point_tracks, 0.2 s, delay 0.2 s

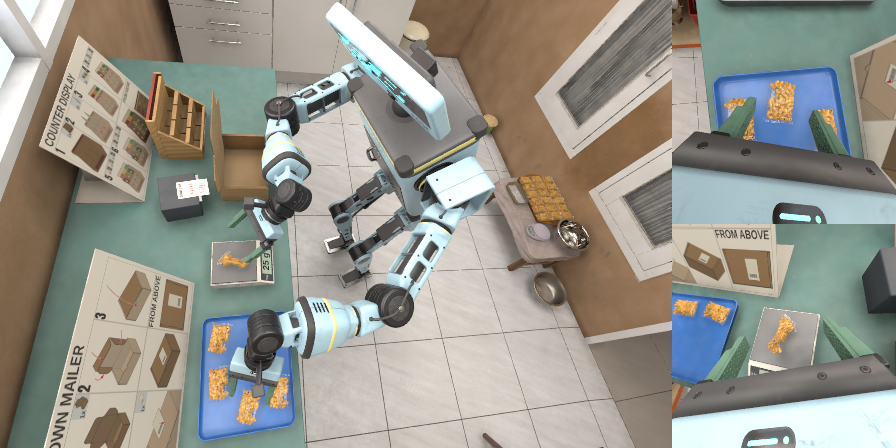R -262 47 900, -75 57 34, -48 -82 32, 104. L -205 408 785, -26 86 43, -96 -26 -7, 75. Base. Camera 987, 18 -46 -87
0: (269.3, 214.9, 0.859)
1: (248.8, 259.5, 0.880)
2: (231.2, 221.9, 0.920)
10: (257.5, 359.0, 0.733)
11: (230.2, 388.8, 0.782)
12: (269.0, 397.6, 0.788)
base: (0.000, 0.000, 0.000)

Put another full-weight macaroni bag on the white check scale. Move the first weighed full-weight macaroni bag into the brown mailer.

0: (269.5, 221.4, 0.869)
1: (248.5, 265.0, 0.890)
2: (232.1, 227.3, 0.931)
10: (257.6, 359.1, 0.734)
11: (230.2, 388.9, 0.783)
12: (269.0, 397.7, 0.789)
